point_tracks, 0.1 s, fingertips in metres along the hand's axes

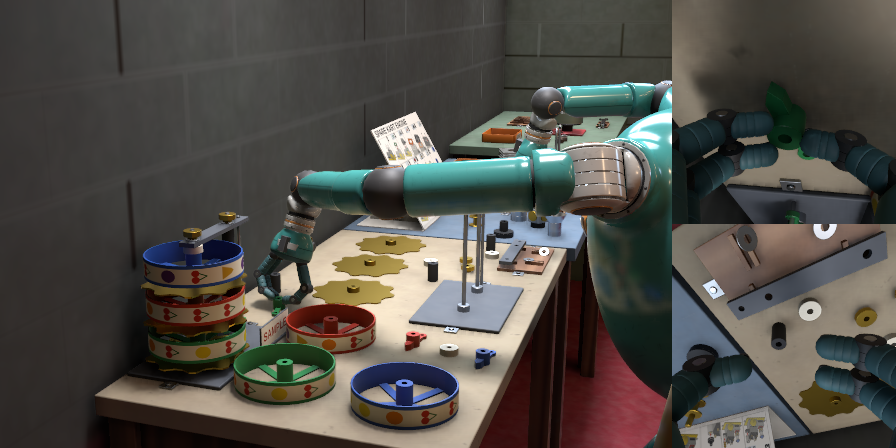R 427 -59 2084, -19 90 40, -68 18 -71, 40, tips 0 -29 129, 12 28 131, -12 28 131. L -117 155 1778, -27 96 3, 83 25 -49, 15, tips 0 19 130, 12 -15 131, -12 -11 131. Base. Camera 597, -1 -97 -24
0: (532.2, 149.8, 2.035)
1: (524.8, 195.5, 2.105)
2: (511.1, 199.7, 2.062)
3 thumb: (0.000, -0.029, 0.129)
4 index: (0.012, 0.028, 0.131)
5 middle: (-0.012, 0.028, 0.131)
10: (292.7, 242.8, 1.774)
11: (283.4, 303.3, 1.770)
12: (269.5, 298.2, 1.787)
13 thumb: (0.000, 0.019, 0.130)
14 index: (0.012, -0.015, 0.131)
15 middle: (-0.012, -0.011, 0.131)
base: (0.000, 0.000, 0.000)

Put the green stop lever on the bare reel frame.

0: (532.1, 149.8, 2.035)
1: (524.7, 195.5, 2.105)
2: (511.1, 199.7, 2.062)
4 index: (0.012, 0.028, 0.130)
5 middle: (-0.012, 0.028, 0.130)
10: (292.6, 243.1, 1.774)
11: (280.3, 302.5, 1.773)
12: (272.3, 299.5, 1.783)
13 thumb: (0.000, 0.009, 0.124)
14 index: (0.012, -0.005, 0.126)
15 middle: (-0.012, -0.005, 0.127)
